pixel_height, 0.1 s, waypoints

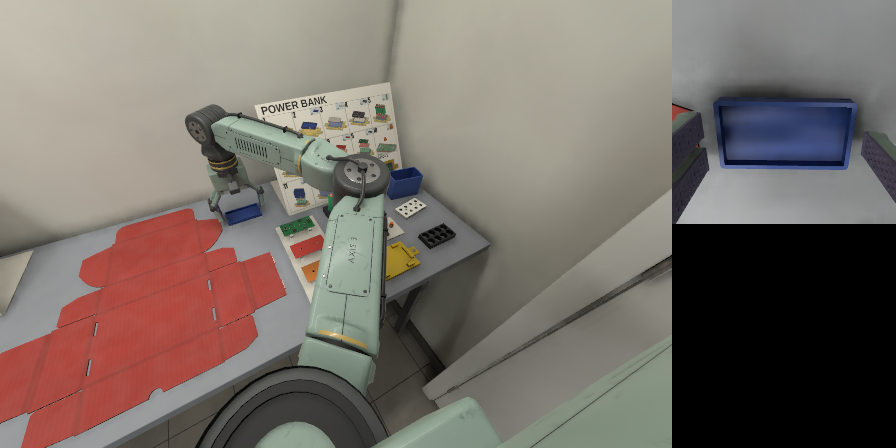R -273 467 513, 0 100 0, 88 0 47, 106. Base. Head -22 46. Camera 490, 0 72 70, 100 0 0

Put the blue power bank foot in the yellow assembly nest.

R241210017 B500500500 E501500
